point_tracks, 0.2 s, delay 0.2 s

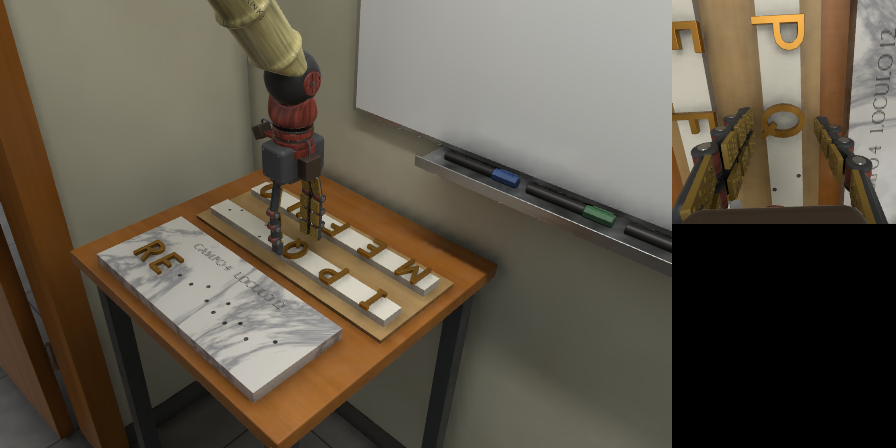R -71 18 996, -3 83 56, -70 38 -60, 62. Camera 633, 2 -83 -56
0: (292.7, 171.6, 0.929)
1: (310.9, 224.3, 1.021)
2: (275.1, 243.2, 0.971)

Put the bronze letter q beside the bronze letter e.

0: (293.9, 179.0, 0.936)
1: (311.9, 230.6, 1.028)
2: (276.4, 249.7, 0.978)
